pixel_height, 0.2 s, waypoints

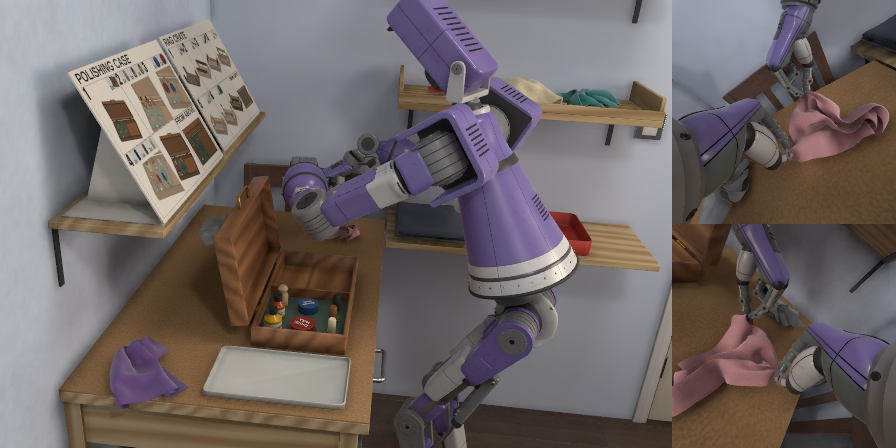R 13 749 1919, -9 100 -2, -98 -9 -16, 0, tips 16 40 123, 18 55 124, 7 45 62, -10 43 56. L -55 748 1802, -1 100 9, 10 9 -99, 0, tips 16 -40 123, 19 -54 124, 6 -45 63, -10 -43 56. Base. Camera 826, 2 39 92, 100 -5 0

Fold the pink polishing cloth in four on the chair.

R327199083500499503500t501515494i502486494m500500500r500500500 L305213084500500500500t502485494i500516493m500501501r500501501 B500500500
